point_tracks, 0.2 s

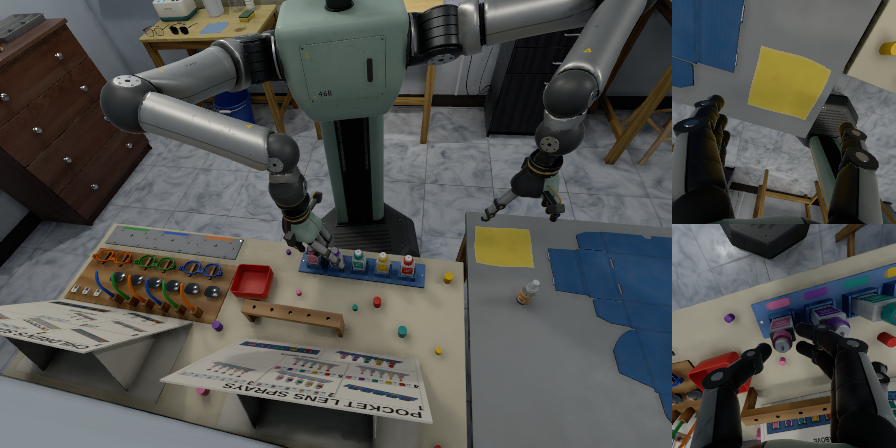R -68 66 843, 12 60 79, 92 24 -32, 28, tips 0 -24 145, 23 22 147, 0 22 147, -23 101 130. L 441 -27 795, 12 59 80, -99 11 7, 126, tips 0 76 145, 23 -74 147, 0 -74 147, -23 -74 147. Base. Camera 1557, -12 -60 -79
0: (298.8, 220.8, 0.748)
1: (300.3, 246.5, 0.851)
2: (316.9, 251.5, 0.836)
3: (0.000, -0.024, 0.145)
4: (0.023, 0.022, 0.147)
5: (0.000, 0.022, 0.147)
6: (-0.023, 0.101, 0.130)
10: (535.8, 176.7, 0.700)
11: (486.8, 215.2, 0.800)
12: (548.9, 208.1, 0.791)
13: (0.000, 0.076, 0.145)
14: (0.023, -0.074, 0.147)
15: (0.000, -0.074, 0.147)
16: (-0.023, -0.074, 0.147)
base: (0.000, 0.000, 0.000)

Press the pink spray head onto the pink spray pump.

0: (298.4, 219.3, 0.743)
1: (300.1, 245.4, 0.846)
2: (316.5, 250.2, 0.831)
3: (0.000, -0.023, 0.145)
4: (0.023, 0.021, 0.146)
6: (-0.023, 0.102, 0.130)
10: (535.7, 176.7, 0.700)
11: (486.7, 215.1, 0.800)
12: (548.9, 208.1, 0.791)
